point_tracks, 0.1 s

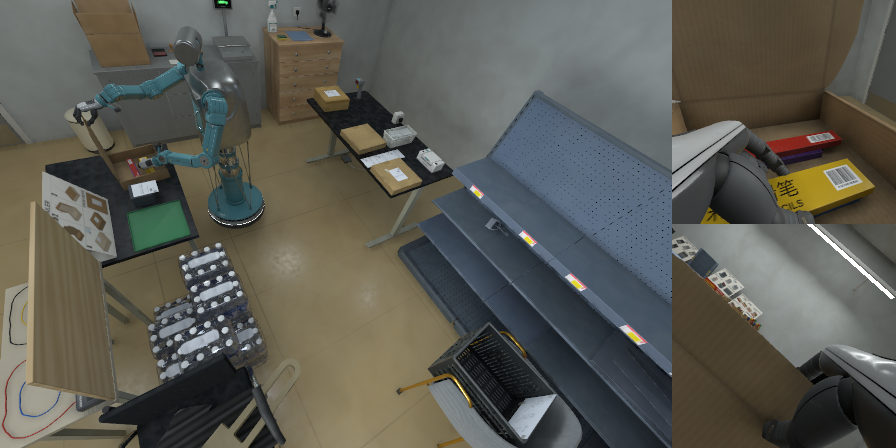R -1334 -536 1450, -51 73 45, -60 8 -80, 11, tips 15 33 125, 21 59 125, 4 58 125. L -1208 -372 1742, -54 -1 84, 77 -42 48, 26, tips 16 -18 124, 15 -74 125, 7 -44 63. Base. Camera 2104, 16 -60 -78
0: (86.5, 101.1, 1.396)
1: (88.1, 122.8, 1.462)
2: (80.5, 121.5, 1.438)
3: (0.015, 0.033, 0.125)
4: (0.021, 0.059, 0.125)
5: (0.004, 0.058, 0.125)
10: (145.0, 161.3, 1.640)
11: (149.9, 163.6, 1.753)
12: (142.0, 165.9, 1.730)
13: (0.016, -0.018, 0.124)
14: (0.015, -0.074, 0.125)
15: (0.007, -0.044, 0.063)
base: (0.000, 0.000, 0.000)

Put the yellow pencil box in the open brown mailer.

0: (87.2, 101.4, 1.399)
1: (88.4, 123.0, 1.464)
2: (80.8, 121.7, 1.440)
3: (0.015, 0.032, 0.124)
4: (0.021, 0.062, 0.125)
5: (0.004, 0.053, 0.125)
10: (145.2, 161.7, 1.643)
11: (149.0, 164.5, 1.752)
12: (143.6, 166.0, 1.737)
13: (0.015, -0.027, 0.123)
14: (0.016, -0.065, 0.124)
